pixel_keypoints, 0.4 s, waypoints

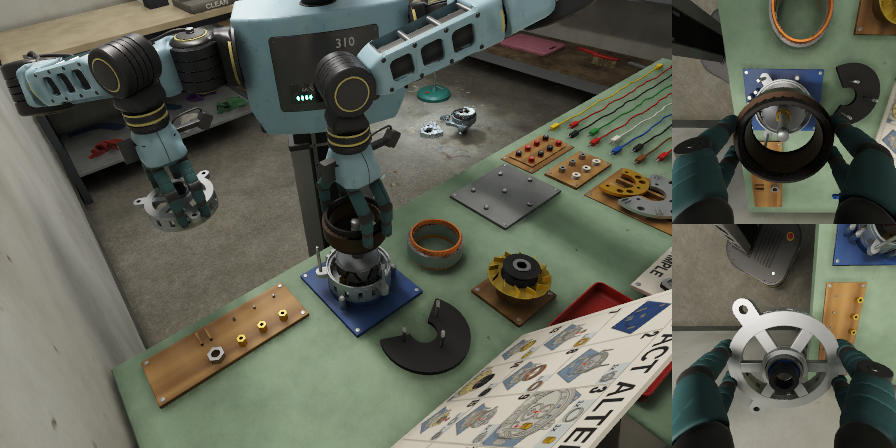R -259 -44 719, 9 75 65, 59 49 -65, 101, tips 19 -58 132, 19 59 132, -19 59 132, -19 -59 132. L 31 -11 695, 9 76 65, 59 49 -65, 91, tips 20 53 132, 19 -54 132, -19 -55 132, -19 54 132. Base. Camera 611, -9 -76 -65

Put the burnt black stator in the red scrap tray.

R318362499333438493356481506t500529503i502452499m502453499r502546499 L510344446535472458497431448t499466498i500554492m500555493r500446492 B500500500
